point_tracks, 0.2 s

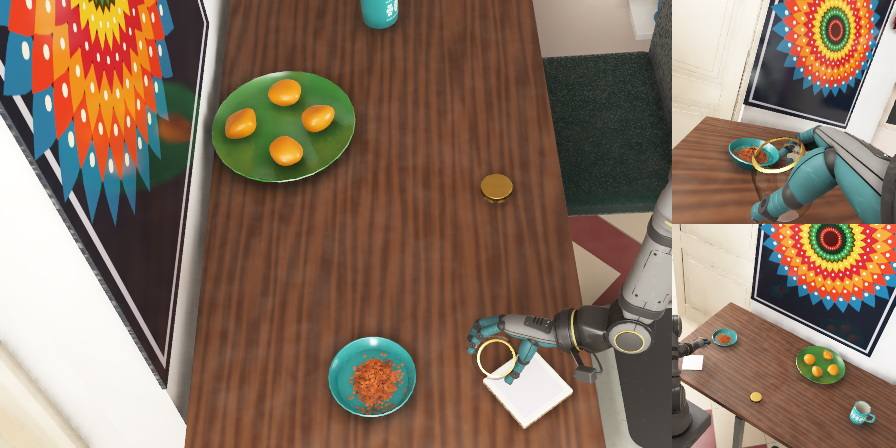R 231 204 1413, -50 67 54, -76 -64 8, 59, tips 13 -1 105, 18 70 105, 3 71 106. Camera 1390, -10 -57 -82
0: (538.7, 309.0, 1.348)
1: (509.4, 375.9, 1.410)
2: (468.6, 341.5, 1.416)
3: (0.013, -0.001, 0.105)
4: (0.018, 0.070, 0.105)
5: (0.003, 0.071, 0.106)

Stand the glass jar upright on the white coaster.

0: (567.4, 314.9, 1.376)
1: (524.2, 382.6, 1.412)
2: (497.6, 349.1, 1.437)
3: (0.013, 0.016, 0.107)
4: (0.017, 0.054, 0.103)
5: (0.003, 0.062, 0.104)
